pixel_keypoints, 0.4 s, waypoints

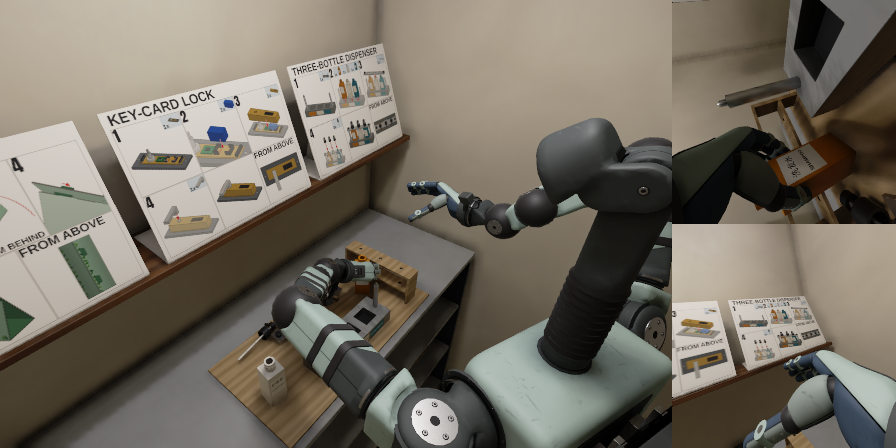R 173 -51 882, -90 20 38, 10 -75 65, 81, tips 13 -10 103, 18 89 104, 3 90 105, -11 90 102. L 80 148 1165, 5 7 100, -100 -2 6, 42, tips 13 -11 105, 18 -65 105, 3 -65 106, -10 -64 102. Base. Camera 866, -1 -83 -56

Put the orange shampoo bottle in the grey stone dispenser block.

R629446500 L526573497518569497533570497t502466490i499520495m500511497r500504499
